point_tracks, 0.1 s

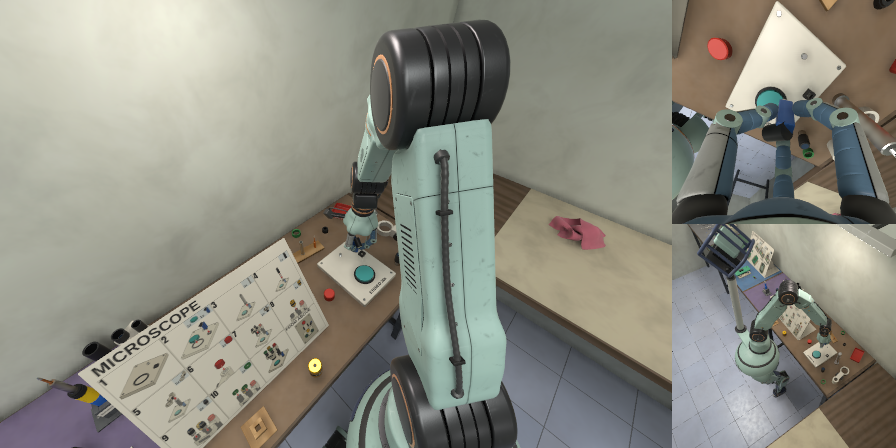R 64 63 782, -4 67 74, 64 -55 53, 16, tips 0 -15 146, 18 9 145, -12 5 146. Base. Camera 1543, 0 -70 -72
0: (360.4, 216.3, 0.693)
1: (352.4, 247.4, 0.772)
2: (359.5, 240.3, 0.792)
3: (0.000, -0.015, 0.146)
4: (0.018, 0.009, 0.145)
5: (-0.012, 0.005, 0.146)
base: (0.000, 0.000, 0.000)

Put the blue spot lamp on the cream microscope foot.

0: (364.3, 214.8, 0.718)
1: (356.7, 243.1, 0.802)
2: (361.6, 239.8, 0.812)
3: (0.000, -0.009, 0.144)
4: (0.011, 0.004, 0.142)
5: (-0.008, 0.002, 0.144)
